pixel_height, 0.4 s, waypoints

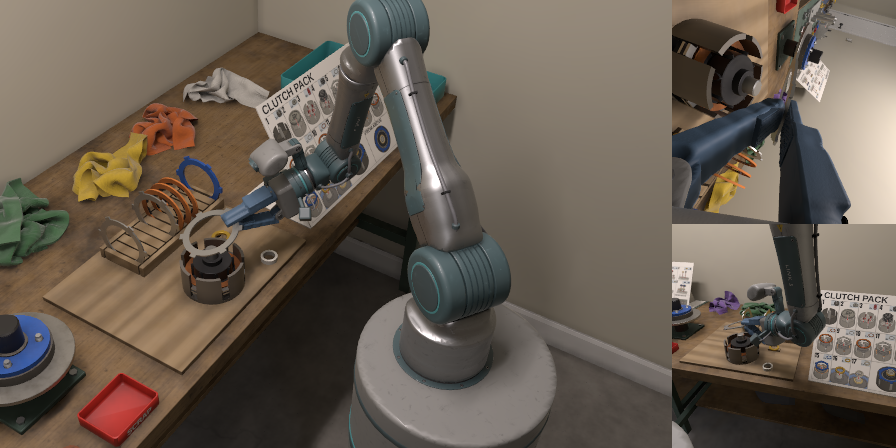R -161 949 1106, -83 29 -47, -25 -96 -14, 2. Base. Camera 1108, 3 65 76, 100 -5 0

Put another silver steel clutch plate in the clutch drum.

R229240109500499499498 B500500500
